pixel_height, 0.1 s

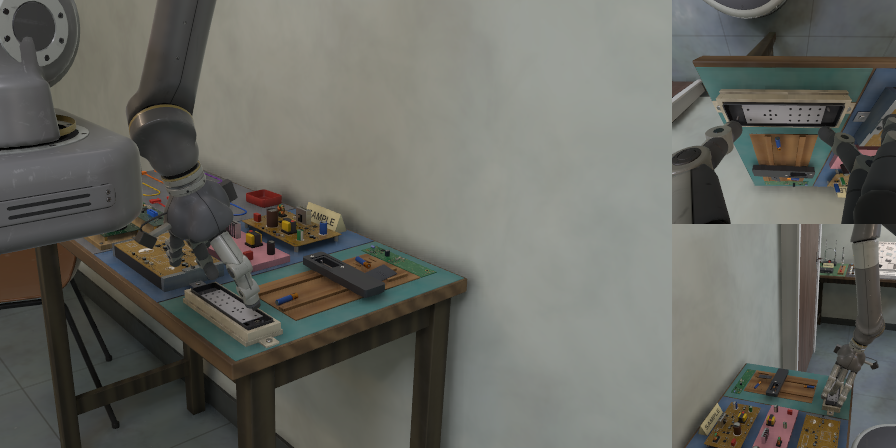R -166 455 1041, 27 94 21, -60 -1 80, 104, tips 0 -70 176, 30 124 158, 0 58 178, -30 124 157. Base. Camera 521, 0 33 95, 100 -1 0

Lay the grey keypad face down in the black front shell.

R226279066500500500489t500508500i500501500m500495500r500501500 B500500500
